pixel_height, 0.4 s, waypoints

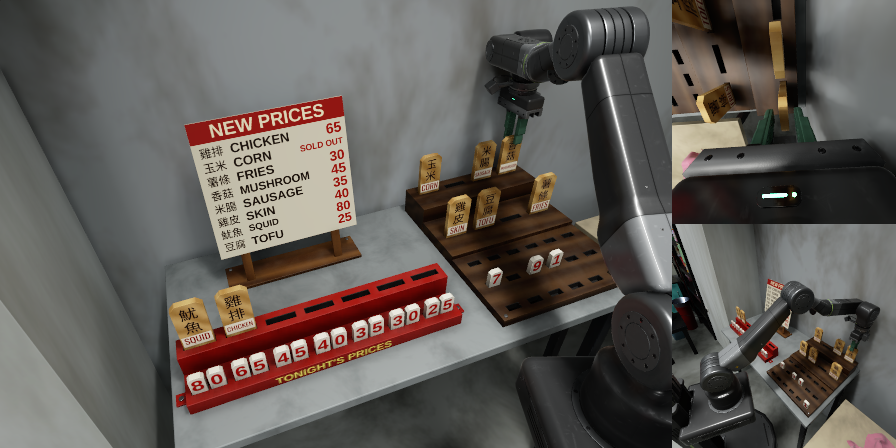R 434 539 1045, 0 100 0, -33 0 94, 28. Base. Camera 685, -3 61 79, 100 5 0

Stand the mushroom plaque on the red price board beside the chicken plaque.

R510145118500500500500 B500500500
